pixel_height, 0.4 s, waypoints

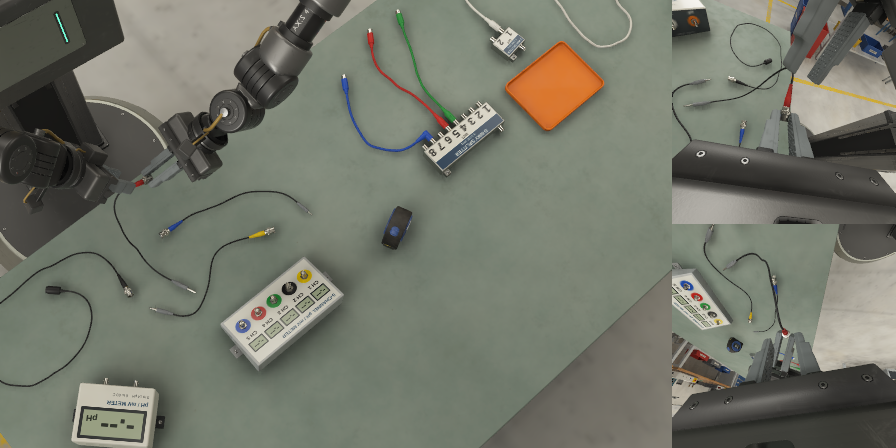R -266 1551 583, 50 85 17, -70 28 66, 30. L -217 1596 611, -71 61 -35, -54 -17 82, 13. Camera 1748, 6 95 31, 100 -6 0

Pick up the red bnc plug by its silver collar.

R119180198 L151175154500500501487
